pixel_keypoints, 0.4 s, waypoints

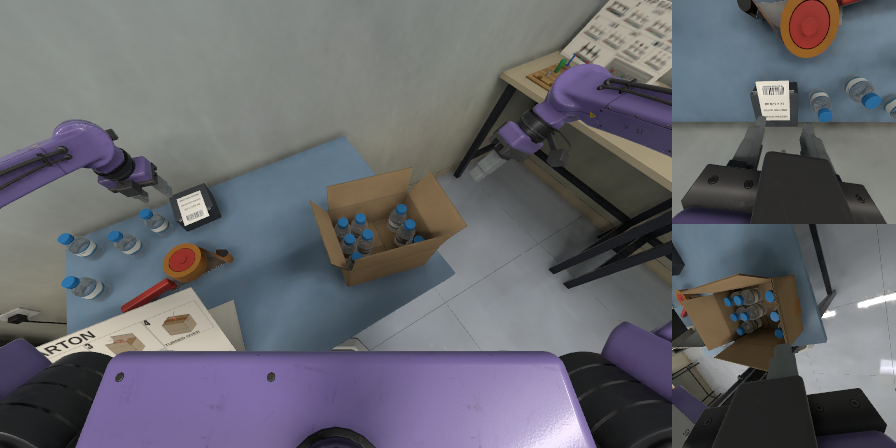R 335 -118 603, -46 55 70, 85 3 53, 0. L -469 -79 661, -5 32 94, -96 24 -13, 49. Base. Head 0 60. Camera 757, 0 -50 -87

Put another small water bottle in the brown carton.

R688364500 L269446630289479609314470608 B500500500
